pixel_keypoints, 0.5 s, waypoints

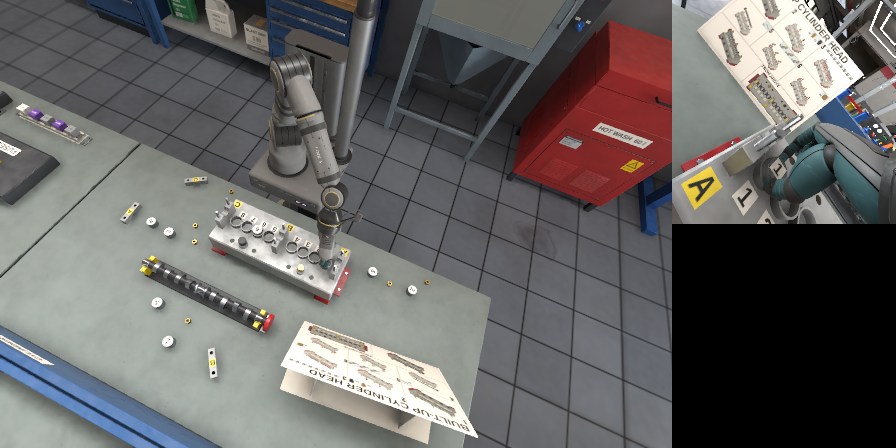R -30 109 942, -10 48 87, -18 85 -49, 15, tips 13 20 104, 13 57 105, 5 38 53. Base. Camera 990, 10 -48 -87

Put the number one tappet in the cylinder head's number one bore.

R493524487491541491488561487t500496500i500502500m500500500 B500500500
